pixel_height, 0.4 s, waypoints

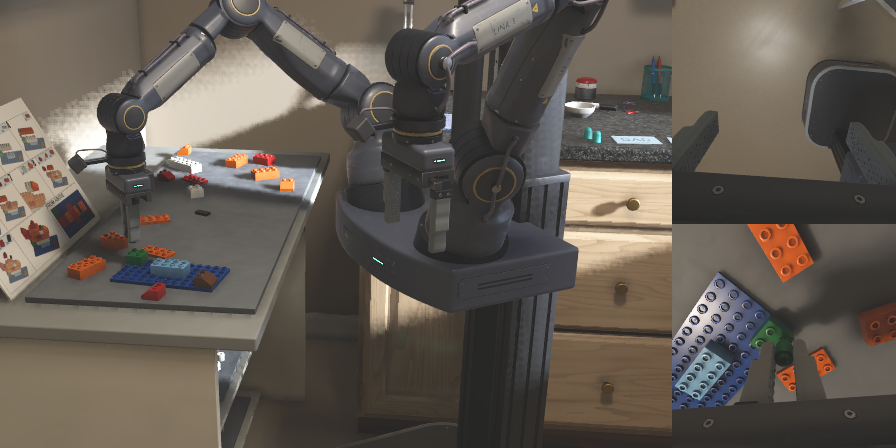R -372 558 1467, 0 100 0, -54 0 84, 14. L 107 390 1056, 0 100 0, -41 0 91, 110. Base. Camera 632, 0 34 94, 100 -1 0

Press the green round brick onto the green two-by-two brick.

R132234070500500500486 L413227241500500500500 B500500500
